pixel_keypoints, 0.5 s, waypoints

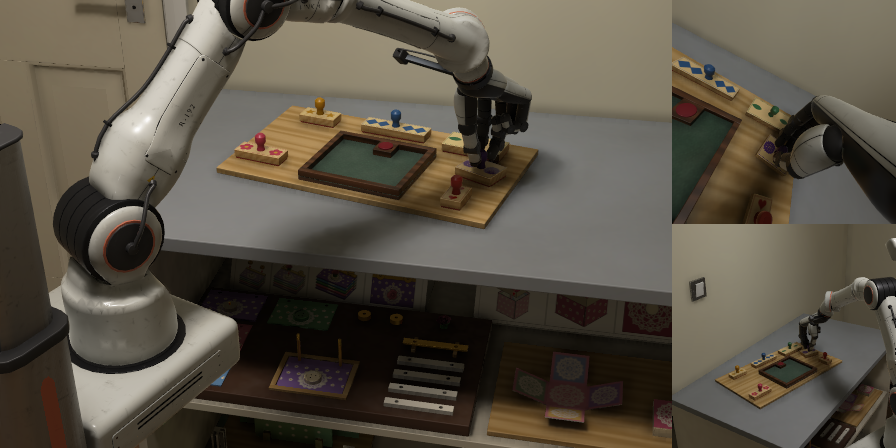R 253 -126 1975, 2 87 50, 56 -43 71, 8, tips 22 54 176, 31 83 178, 6 84 177, -14 57 94, -31 56 85. Camera 1753, -3 -86 -50

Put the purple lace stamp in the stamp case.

R626272499621370500626364497t502519493i499490496m500491497r500500500l500500500
